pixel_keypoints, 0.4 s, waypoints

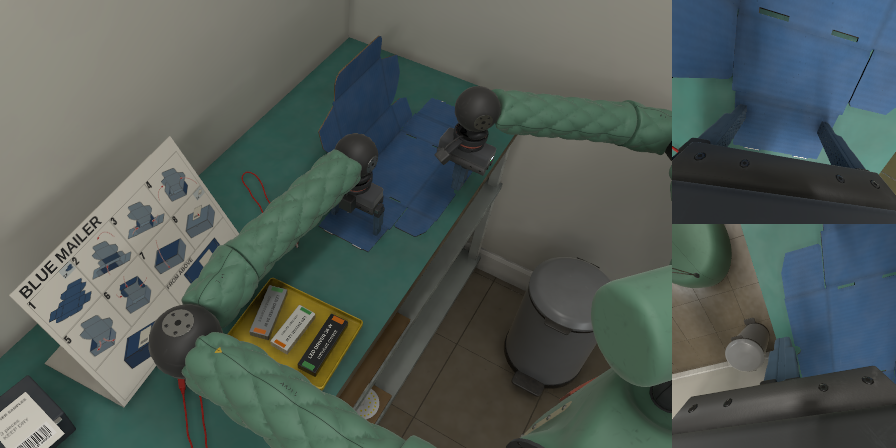R 268 -90 1431, -5 65 76, -83 -45 34, 0. L 45 -11 1463, 2 61 80, 84 42 -34, 100. Base. Camera 1127, 1 -64 -77

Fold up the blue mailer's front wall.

R625408530623468528612461529 L518447509542515509495481509 B500500500
